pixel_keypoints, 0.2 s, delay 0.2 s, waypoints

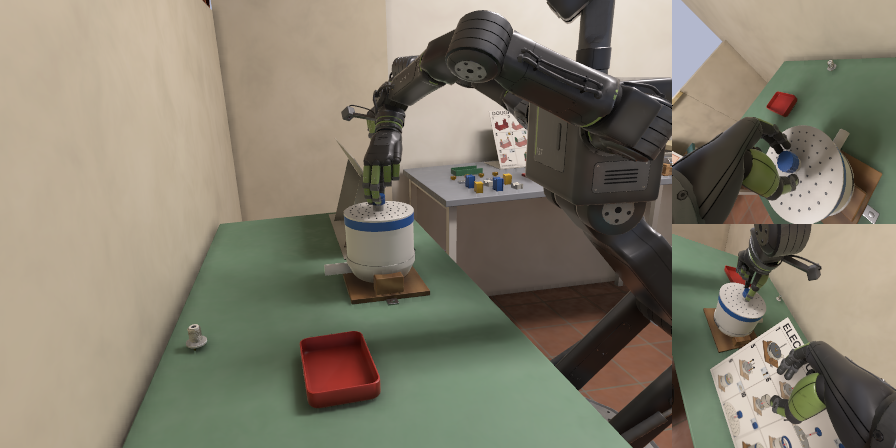R 141 -218 1241, 7 95 30, -74 25 -62, 32, tips 15 23 124, 23 70 125, 6 70 125, -10 40 66, -22 39 59. L 91 -63 990, 7 95 32, 33 -32 89, 37, tips 14 -20 125, 24 -72 125, 6 -73 125, -10 -41 60, -22 -40 53. Base. Camera 457, -7 -95 -31

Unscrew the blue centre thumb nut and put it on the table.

R549313500557377502543382498t500500500i500500500m500500500r500500500l500500499 L538374500550454483530459518t500500500i500500500m500500500r501502504l501500506 B500500500
